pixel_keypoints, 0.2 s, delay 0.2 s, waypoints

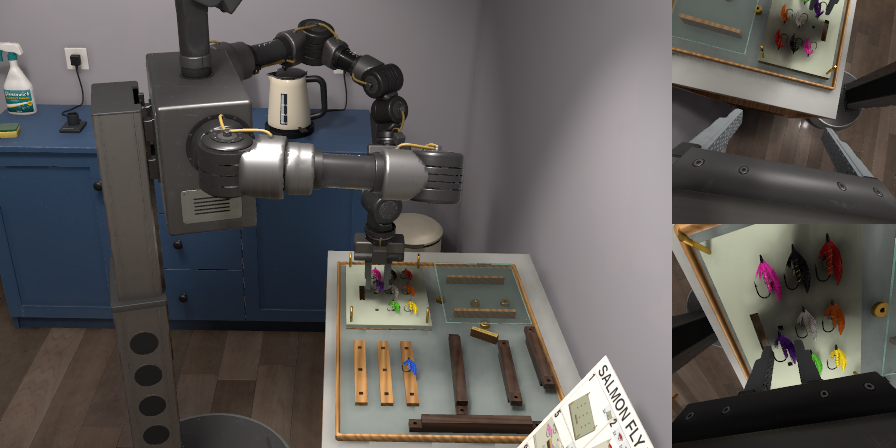R 95 136 1762, -2 88 48, 100 3 -1, 29. L 134 -83 1972, -1 100 4, -100 -1 0, 110. Base. Camera 1850, 1 -88 -48

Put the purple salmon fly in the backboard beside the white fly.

R541517510530583510549584509 L551381500 B500500500
